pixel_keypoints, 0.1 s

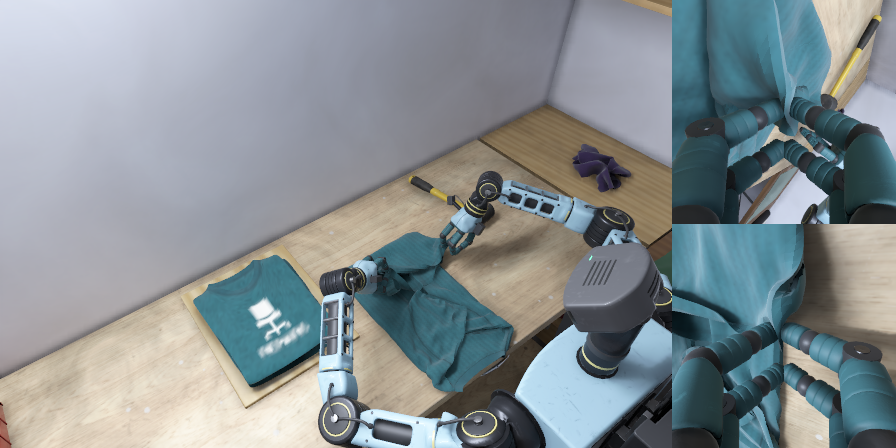R 330 68 1473, -35 76 55, 78 -9 62, 0, tips 18 -10 129, 19 5 128, -19 5 128, -19 -5 128. L 121 131 1367, 53 -3 85, 0 -100 -4, 0, tips 19 9 129, 19 -6 128, -19 -5 127, -19 5 127. Base. Camera 2049, -5 -71 -71

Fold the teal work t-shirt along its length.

R634481498608529494614529494t500520489i500474483m500475483r500525484 L519577497541564497542575496t500482490i500526483m500524485r500476485 B500500500
